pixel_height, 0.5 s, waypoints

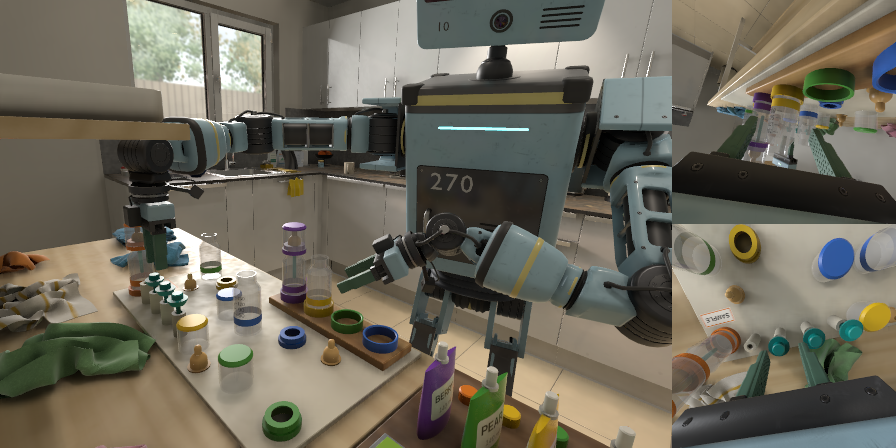R -350 256 663, 0 100 0, 70 0 -71, 41. L 34 278 652, -84 51 17, -21 -1 -98, 72. Base. Camera 380, 1 25 97, 100 -3 0

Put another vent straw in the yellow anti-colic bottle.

R152260121500500501500 L348277102500500500500 B500500500
